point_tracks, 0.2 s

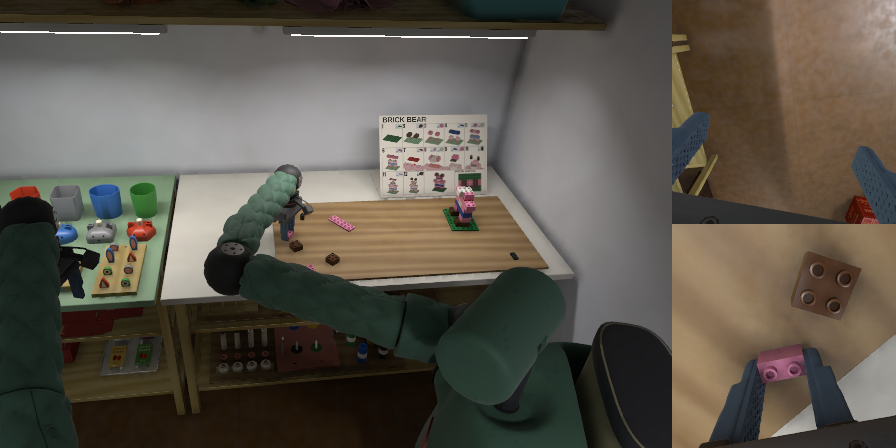R -158 31 1739, -6 81 58, -42 51 -75, 30. L -516 168 998, -5 81 58, -18 56 -81, 110. Base. Camera 1071, 6 -81 -58
0: (286.7, 201.9, 1.669)
1: (290.4, 228.6, 1.758)
2: (282.8, 236.7, 1.720)
10: (41.8, 263.3, 0.928)
11: (36.7, 338.4, 0.945)
12: (78.5, 289.7, 1.050)
base: (0.000, 0.000, 0.000)

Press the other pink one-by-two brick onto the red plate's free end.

0: (287.2, 198.2, 1.661)
1: (288.6, 227.6, 1.739)
2: (285.5, 230.8, 1.724)
10: (41.8, 263.3, 0.928)
11: (36.8, 338.4, 0.945)
12: (78.5, 289.6, 1.050)
